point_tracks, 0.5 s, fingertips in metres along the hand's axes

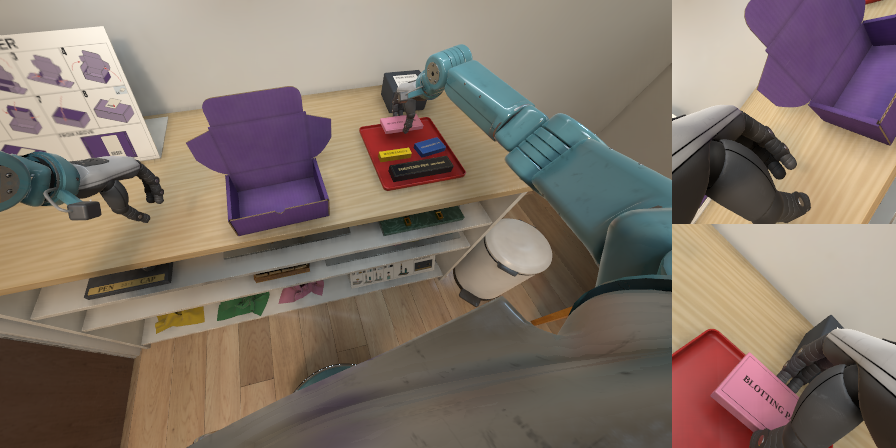R 186 -292 742, 0 53 85, -23 -82 52, 51, tips 15 13 124, 21 79 125, 4 80 125. L -337 -31 472, 0 54 84, -10 84 -53, 26, tips 15 -26 125, 21 -67 125, 4 -67 126. Base. Camera 528, 0 -53 -85
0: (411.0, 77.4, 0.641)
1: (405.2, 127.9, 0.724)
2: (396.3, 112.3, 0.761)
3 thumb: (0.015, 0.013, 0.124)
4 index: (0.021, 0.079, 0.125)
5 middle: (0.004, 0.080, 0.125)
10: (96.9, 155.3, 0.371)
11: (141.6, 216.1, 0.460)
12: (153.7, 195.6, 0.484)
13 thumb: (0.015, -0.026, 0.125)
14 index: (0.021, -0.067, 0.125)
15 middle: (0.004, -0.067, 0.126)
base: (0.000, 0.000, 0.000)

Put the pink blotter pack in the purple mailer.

0: (403.7, 86.3, 0.560)
1: (397.3, 140.1, 0.647)
2: (389.5, 125.8, 0.676)
3 thumb: (0.016, 0.024, 0.123)
4 index: (0.021, 0.073, 0.124)
5 middle: (0.004, 0.076, 0.124)
10: (97.0, 155.4, 0.371)
11: (141.6, 216.2, 0.460)
12: (153.7, 195.6, 0.484)
14 index: (0.021, -0.068, 0.126)
15 middle: (0.004, -0.067, 0.125)
